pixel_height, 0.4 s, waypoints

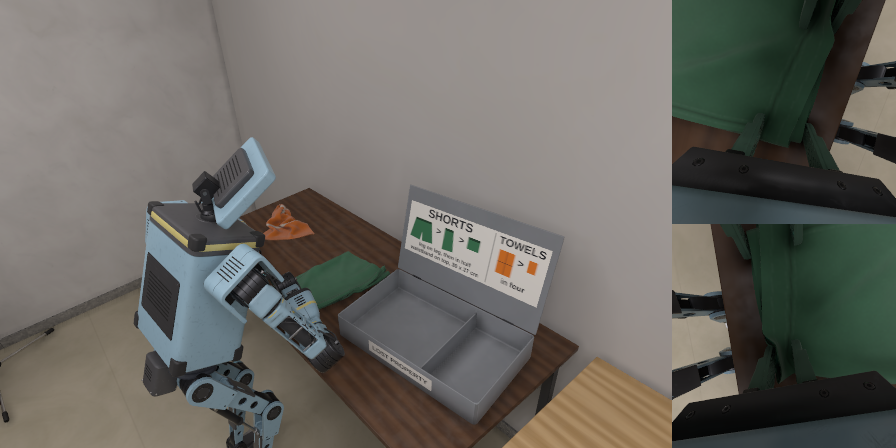R -303 1249 1366, -10 94 32, 74 -14 66, 23. L -386 1248 1478, 30 94 -13, -74 14 -66, 53. Base. Camera 1267, -5 53 85, 100 9 0

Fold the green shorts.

R288311018500500500489 L270294019500499500480 B500501500
